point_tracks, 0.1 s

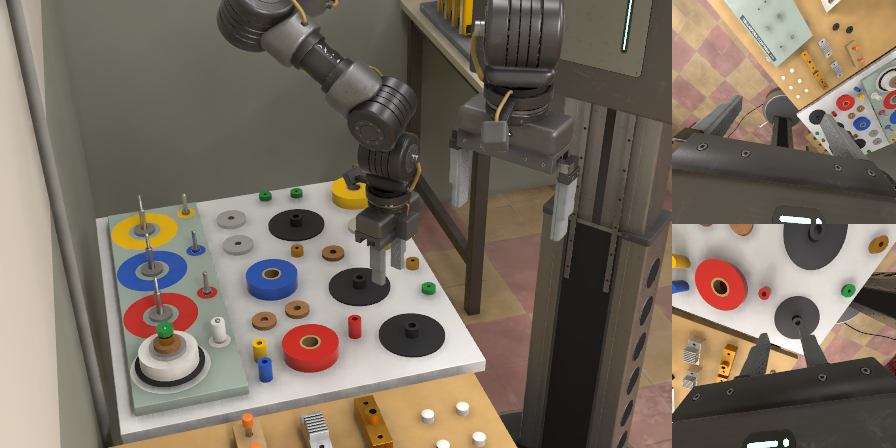R 82 71 1544, 2 84 55, 61 -45 66, 41. L 188 -15 1066, 3 84 55, -80 -31 51, 110. Base. Camera 1041, -3 -84 -54
0: (387.5, 203.2, 1.479)
1: (376.0, 276.9, 1.524)
2: (397.9, 258.6, 1.564)
10: (515.5, 110.3, 1.001)
11: (455.6, 191.9, 1.100)
12: (562.0, 227.8, 1.033)
base: (0.000, 0.000, 0.000)

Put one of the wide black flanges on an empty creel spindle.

0: (399.3, 221.8, 1.497)
1: (390.1, 295.0, 1.540)
2: (406.3, 274.6, 1.585)
10: (515.0, 110.0, 1.001)
11: (455.2, 191.7, 1.100)
12: (561.5, 227.5, 1.034)
